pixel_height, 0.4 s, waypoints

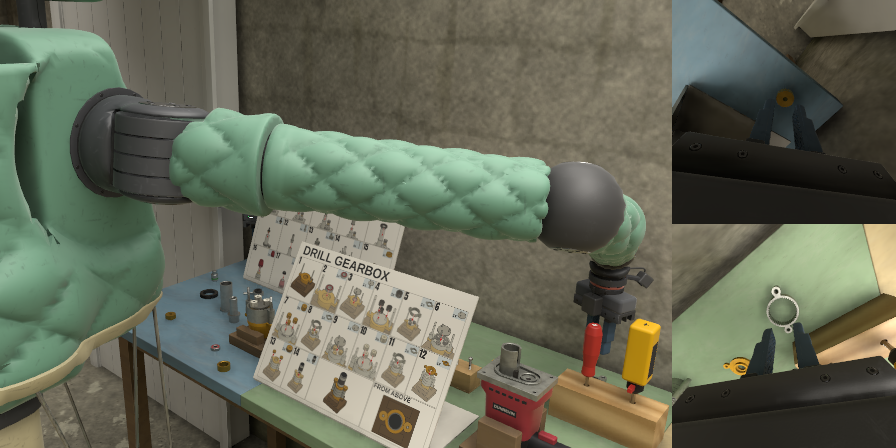R 531 658 1231, 0 100 0, 47 0 -88, 25. L -219 713 1919, 0 100 0, 31 0 95, 25. Base. Camera 762, 0 32 95, 100 -1 0

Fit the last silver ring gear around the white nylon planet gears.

R595352083500500500540 L258245050 B500500500
